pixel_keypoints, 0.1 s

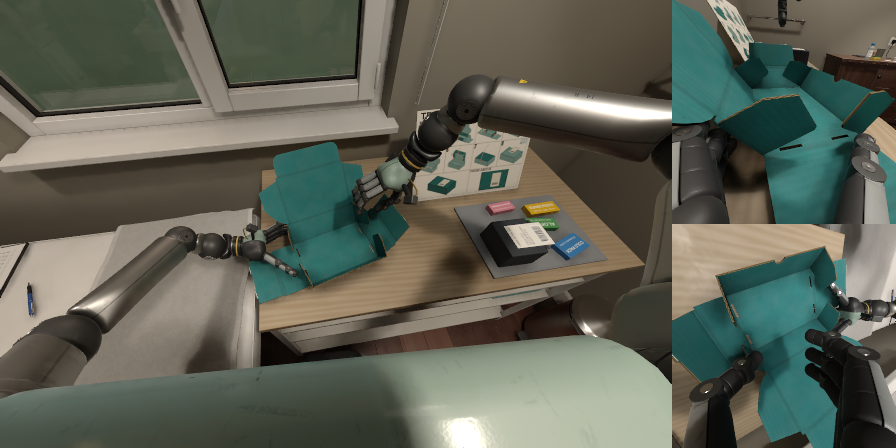R 89 -49 622, -49 58 65, -85 -14 -51, 49, tips 0 -34 145, 23 32 147, 0 32 147, -23 32 147. L -127 66 722, 98 1 21, 11 82 -57, 126, tips 0 90 137, 23 -83 143, 0 -65 148, -23 -64 147. Base. Head -5 55. Camera 668, 0 -57 -82

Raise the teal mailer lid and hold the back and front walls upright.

R592415534562467519544454501t500500500i500500500m500501500r500500500 L417531501t500500500i500504501m500500500r500500500 B500500500 E500500
